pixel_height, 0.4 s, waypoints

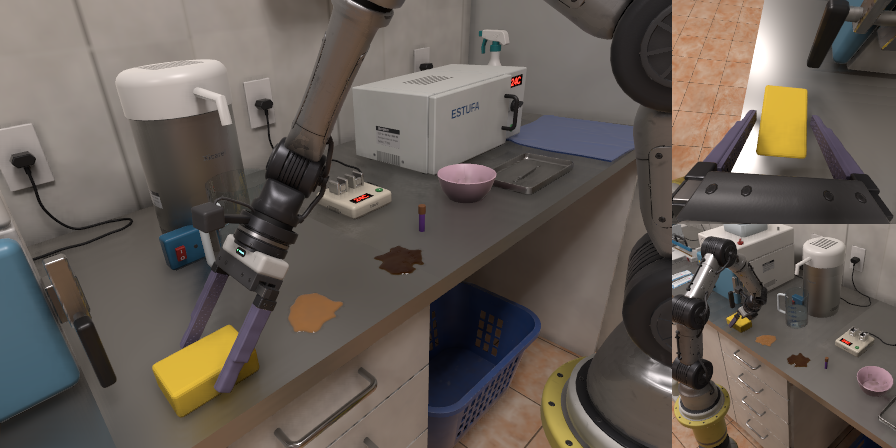R -175 344 371, -48 77 -42, -66 0 76, 80. Camera 374, -4 45 89, 100 8 0

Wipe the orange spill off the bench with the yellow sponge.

R206360026499500500465
